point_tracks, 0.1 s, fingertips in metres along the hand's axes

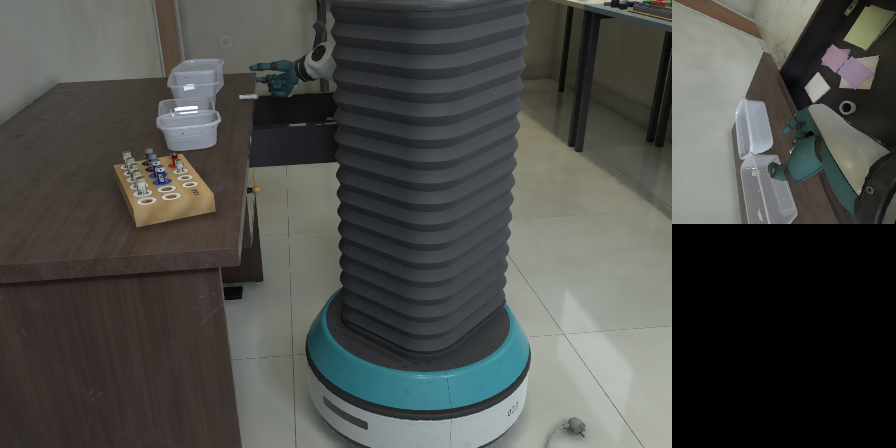R -203 -391 1660, -100 -2 10, 9 20 98, 35, tips 15 12 124, 15 81 125, 6 44 74, -10 40 66, -22 39 60. Base. Camera 1141, -3 -91 -42
0: (302.6, 73.0, 1.649)
1: (254.8, 68.6, 1.633)
2: (259.2, 77.7, 1.687)
3 thumb: (0.015, 0.012, 0.124)
4 index: (0.015, 0.081, 0.125)
5 middle: (0.006, 0.044, 0.074)
6 ring: (-0.010, 0.040, 0.066)
7 little: (-0.022, 0.039, 0.060)
base: (0.000, 0.000, 0.000)

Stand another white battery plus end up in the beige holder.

0: (303.1, 70.0, 1.656)
1: (256.7, 78.9, 1.636)
2: (259.8, 80.6, 1.690)
6 ring: (-0.010, 0.041, 0.065)
